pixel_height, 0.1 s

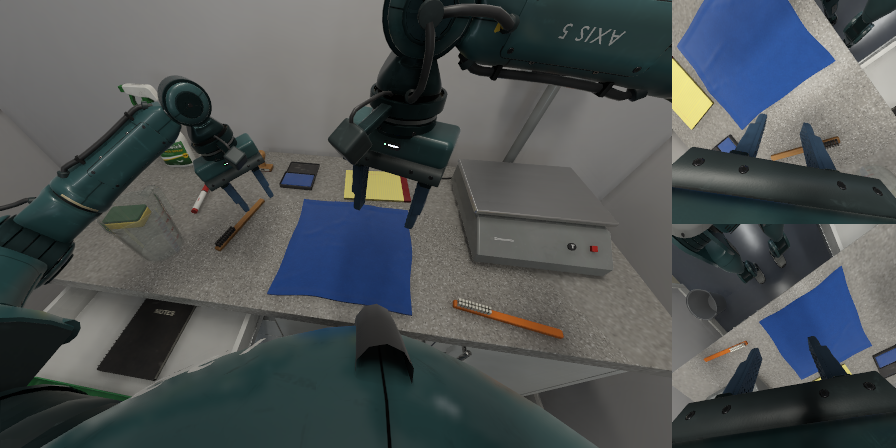R 68 234 239, 0 100 -2, -87 1 49, 65. L -170 345 385, 27 96 3, -84 25 -48, 48. Base. Head 8 48. Camera 669, 0 74 67, 100 0 0

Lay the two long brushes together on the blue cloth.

R416226403499526499482 L248197304499514509500 B500500500 E501500
